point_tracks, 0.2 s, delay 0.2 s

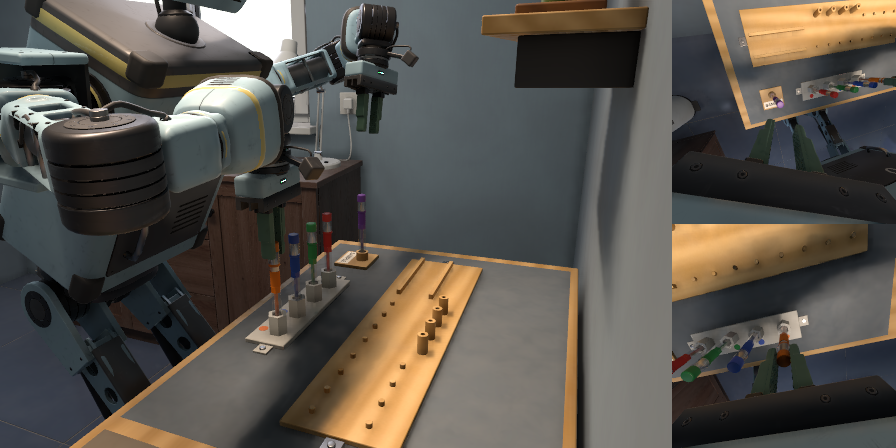R -96 37 809, 3 96 29, -40 28 -87, 17. L 66 -200 1086, -8 99 7, -72 -1 -69, 26. Base. Camera 414, -2 -95 -30
0: (267.2, 169.9, 0.773)
1: (278.2, 243.5, 0.825)
2: (265.9, 251.2, 0.792)
10: (371.6, 66.4, 1.078)
11: (359.1, 124.2, 1.070)
12: (374.5, 127.3, 1.102)
base: (0.000, 0.000, 0.000)

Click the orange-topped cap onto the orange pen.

0: (267.2, 178.5, 0.777)
1: (275.6, 253.0, 0.821)
2: (269.0, 257.4, 0.803)
10: (371.7, 66.0, 1.077)
11: (359.2, 123.9, 1.070)
12: (374.6, 126.9, 1.102)
